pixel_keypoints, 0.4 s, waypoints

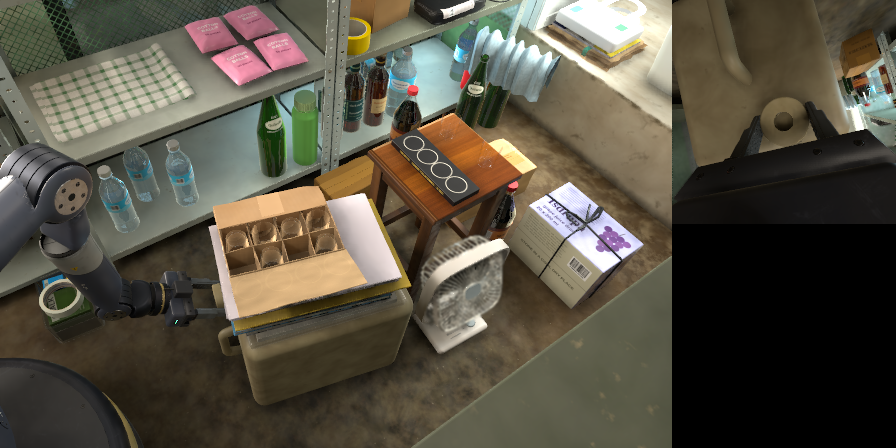R -259 165 1154, 80 8 60, -34 -76 55, 61. Base. Camera 1298, 5 -60 -80

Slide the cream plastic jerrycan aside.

R331610500387628503380589497 B504493503
